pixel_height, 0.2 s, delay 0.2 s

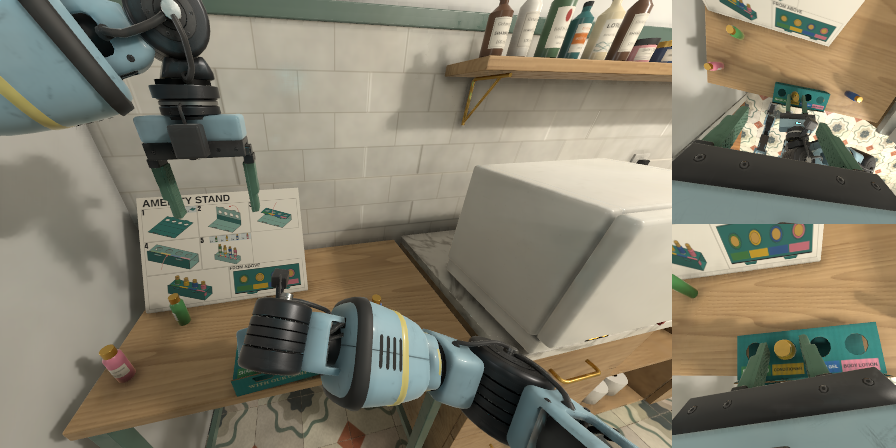R -113 403 278, -22 81 54, 93 1 36, 42. L -176 135 306, 0 100 0, 98 0 22, 95. Base. Head -1 29. Camera 486, 0 48 88, 100 0 0

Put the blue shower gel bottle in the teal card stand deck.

R282330129499487499500 L217205351 B500500500
